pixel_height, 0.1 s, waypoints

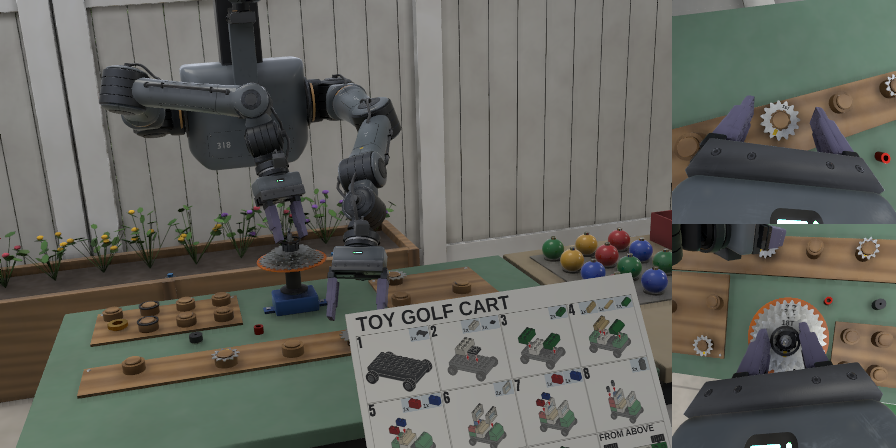R -120 423 1407, 22 88 -43, -89 0 -46, 42. L 2 521 1209, -14 76 -63, -98 0 22, 80. Base. Camera 581, -2 28 96, 100 6 0

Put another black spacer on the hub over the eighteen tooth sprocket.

R290234154500500500490 L355313058501501500500 B499500500
